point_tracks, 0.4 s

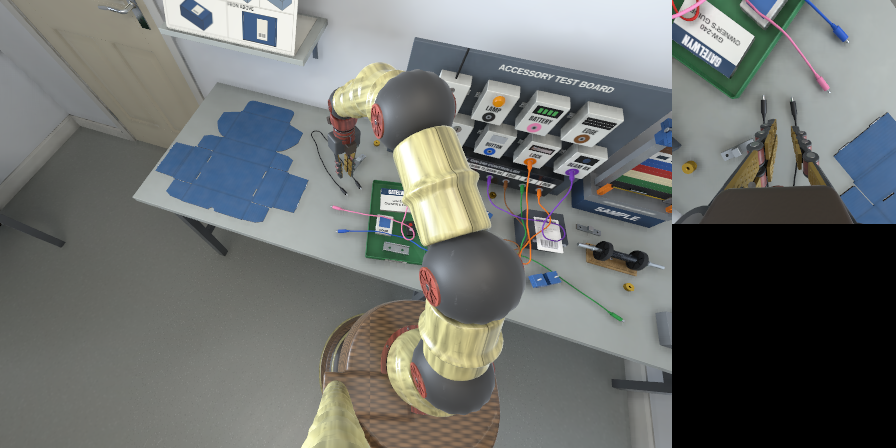R 30 -186 1009, 3 49 87, -85 47 -23, 22. Base. Camera 909, 0 -43 -90
0: (343.2, 145.1, 0.905)
1: (348.5, 167.4, 1.014)
2: (338.3, 172.5, 1.004)
base: (0.000, 0.000, 0.000)

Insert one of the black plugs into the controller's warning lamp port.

0: (359.6, 146.0, 0.893)
1: (365.2, 171.2, 0.996)
2: (354.5, 175.9, 0.987)
